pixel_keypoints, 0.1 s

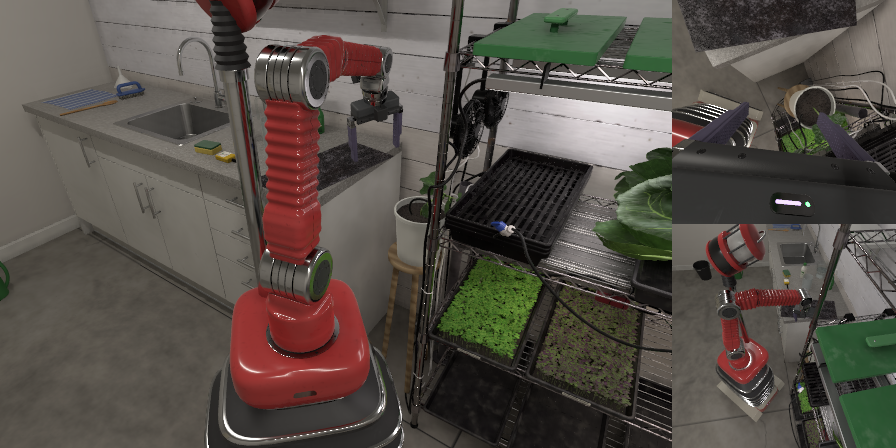R 118 -223 1304, 8 70 71, 91 -34 23, 128. Camera 702, -3 -84 -54

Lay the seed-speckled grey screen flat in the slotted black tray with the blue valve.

R543335545517389552563380537
